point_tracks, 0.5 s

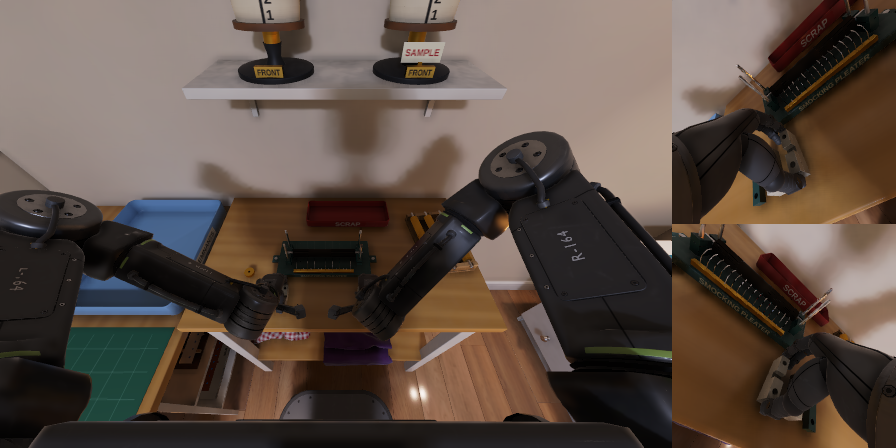R 69 191 578, 0 66 76, 10 -75 65, 54, tips 13 5 105, 19 74 105, 5 69 105, -8 34 50, -18 34 45. L -140 189 578, 0 66 75, 10 75 -65, 54, tips 13 -8 104, 20 -77 105, 5 -71 106, -8 -34 53, -18 -34 48. Base. Head 0 49. Camera 586, 0 -66 -75
0: (366.7, 274.4, 0.488)
1: (361.5, 311.3, 0.554)
2: (362.2, 283.5, 0.603)
3: (0.013, 0.005, 0.105)
4: (0.019, 0.074, 0.105)
5: (0.005, 0.069, 0.105)
6: (-0.008, 0.034, 0.050)
7: (-0.018, 0.034, 0.045)
10: (270.5, 273.8, 0.488)
11: (279.6, 310.7, 0.554)
12: (281.4, 283.1, 0.602)
13: (0.013, -0.008, 0.104)
14: (0.020, -0.077, 0.105)
15: (0.005, -0.071, 0.106)
16: (-0.008, -0.034, 0.053)
17: (-0.018, -0.034, 0.048)
base: (0.000, 0.000, 0.000)
head: (0.002, 0.852)

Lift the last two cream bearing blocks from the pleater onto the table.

0: (366.5, 275.7, 0.492)
1: (361.4, 309.0, 0.564)
2: (361.9, 287.3, 0.602)
3: (0.014, 0.009, 0.105)
4: (0.019, 0.070, 0.105)
7: (-0.018, 0.034, 0.046)
10: (271.0, 275.3, 0.492)
11: (280.0, 311.1, 0.560)
12: (281.7, 284.9, 0.606)
13: (0.013, -0.009, 0.104)
14: (0.020, -0.074, 0.105)
16: (-0.008, -0.034, 0.054)
head: (0.004, 0.851)
